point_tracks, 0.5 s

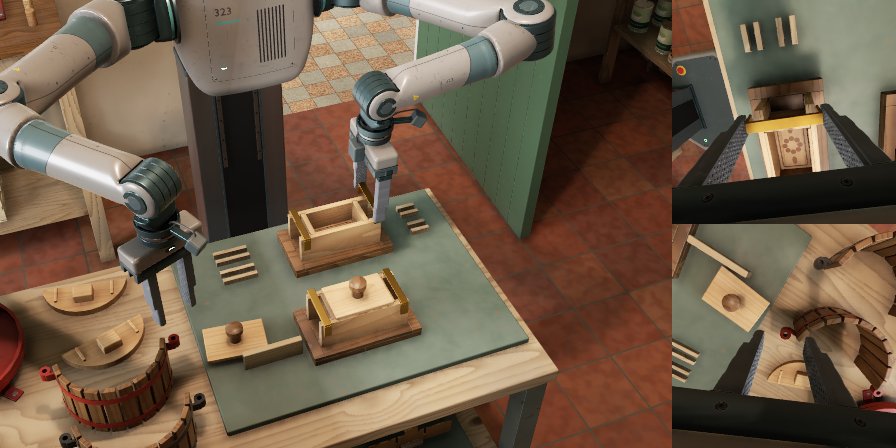R -269 138 1430, 1 74 67, -72 47 -51, 50. L 67 -51 1724, -2 69 72, 35 68 -64, 91. Base. Camera 1247, 0 -74 -68
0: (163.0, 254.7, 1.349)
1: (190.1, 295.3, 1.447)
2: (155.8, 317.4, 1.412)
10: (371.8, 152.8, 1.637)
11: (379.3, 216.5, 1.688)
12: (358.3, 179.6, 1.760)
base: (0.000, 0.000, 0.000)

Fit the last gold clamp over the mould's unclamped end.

0: (163.0, 254.6, 1.349)
1: (190.1, 295.3, 1.447)
2: (155.8, 317.3, 1.412)
10: (370.1, 155.6, 1.654)
11: (377.9, 218.2, 1.701)
12: (358.9, 187.4, 1.770)
